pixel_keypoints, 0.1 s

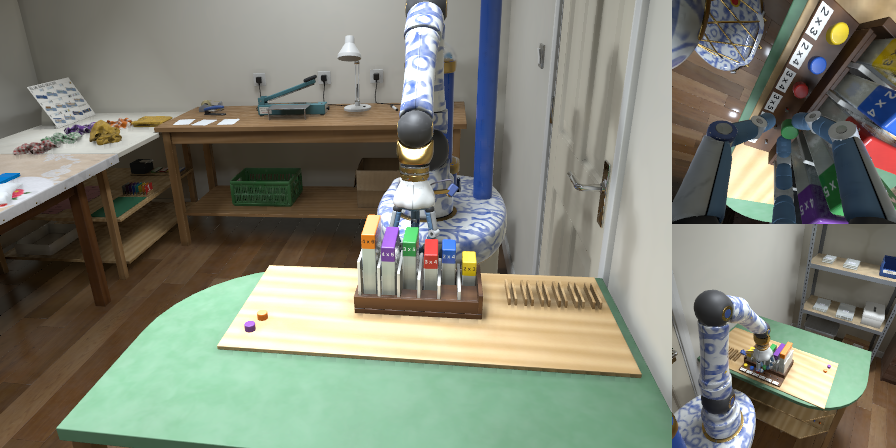R 166 48 1208, 3 96 29, -20 29 -94, 23, tips 0 -20 147, 17 9 146, -17 10 147. Base. Camera 596, -5 -92 -38

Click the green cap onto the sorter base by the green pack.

R577469510577545507575554512t500500500i497500499m503500499 B500500500
